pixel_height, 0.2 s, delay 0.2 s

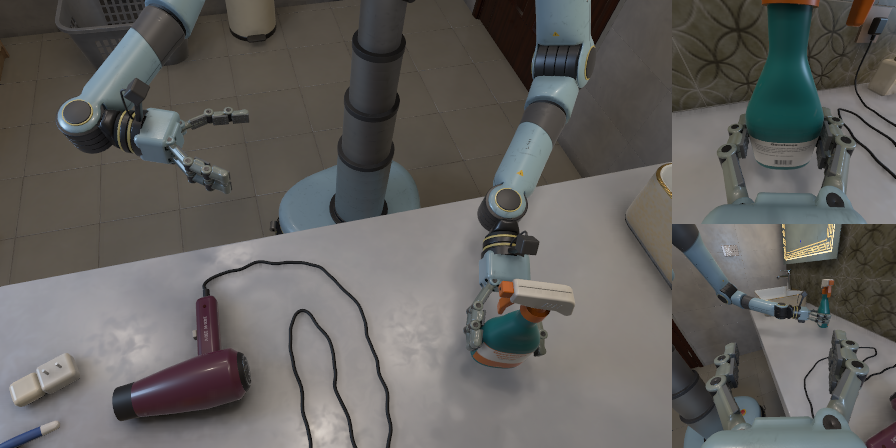R -126 550 502, 99 6 -11, -12 4 -99, 104. L 276 696 249, -10 19 -98, -100 0 10, 79. Camera 797, 3 83 56, 100 -3 0

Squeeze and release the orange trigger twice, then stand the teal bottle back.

R239147247500500500500 L503358059500494500497
